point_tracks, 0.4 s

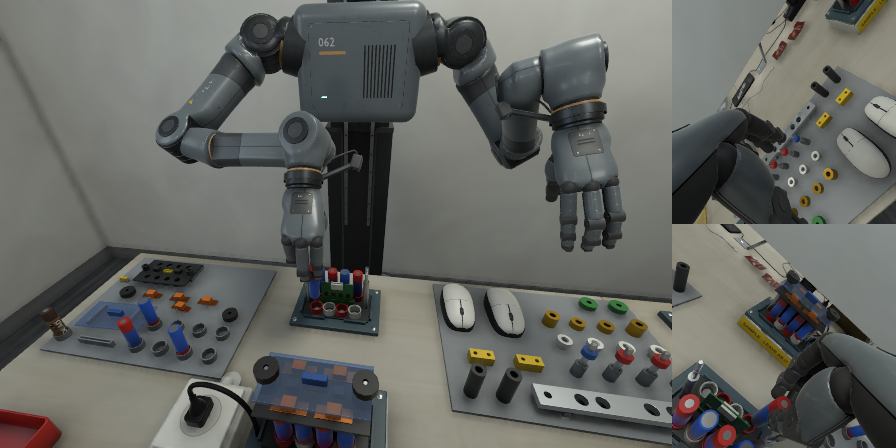R -37 76 516, 2 85 53, -5 53 -85, 10, tips 16 33 123, 25 59 125, 6 59 124, -14 43 56. L 361 -11 474, 30 76 58, 21 -64 74, 96, tips 17 13 122, 29 -106 123, 6 -107 125, -18 -107 121. Base. Camera 1190, -2 -85 -52
0: (308.7, 205.6, 0.453)
1: (314.3, 261.3, 0.529)
2: (312.3, 272.7, 0.503)
3: (0.016, 0.033, 0.123)
4: (0.025, 0.059, 0.125)
5: (0.006, 0.059, 0.124)
6: (-0.014, 0.043, 0.056)
10: (575.8, 147.0, 0.405)
11: (551.2, 194.9, 0.517)
12: (577.3, 240.9, 0.431)
13: (0.017, 0.013, 0.122)
14: (0.029, -0.106, 0.123)
15: (0.006, -0.107, 0.125)
16: (-0.018, -0.107, 0.121)
base: (0.000, 0.000, 0.000)

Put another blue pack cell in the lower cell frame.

0: (309.8, 215.4, 0.462)
1: (315.1, 270.4, 0.535)
2: (314.0, 278.1, 0.518)
3: (0.018, 0.044, 0.120)
4: (0.024, 0.052, 0.123)
5: (0.006, 0.054, 0.122)
6: (-0.013, 0.043, 0.056)
10: (575.3, 146.7, 0.405)
11: (550.8, 194.7, 0.517)
12: (576.9, 240.7, 0.431)
